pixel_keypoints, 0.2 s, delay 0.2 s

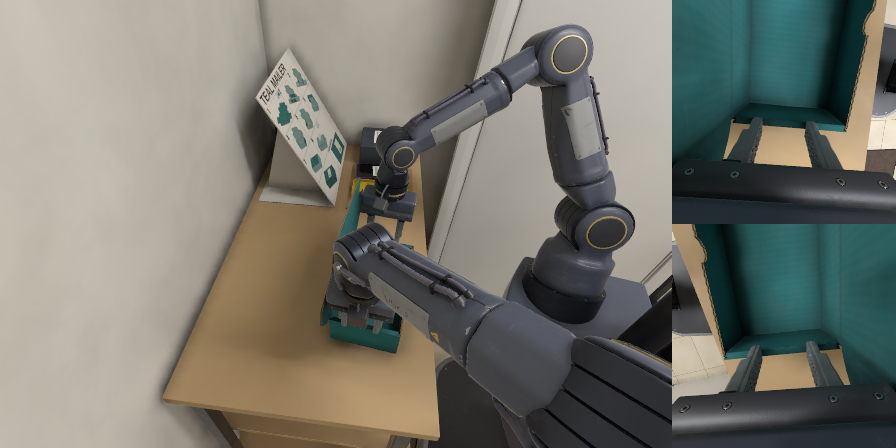R 109 30 823, -3 79 62, -96 -19 20, 51. L 46 182 662, 3 64 77, 97 18 -18, 48. Base. Camera 680, 0 -72 -70

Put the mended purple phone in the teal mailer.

R562420536569494526539477545 L524604518540656516505645515 B500500500
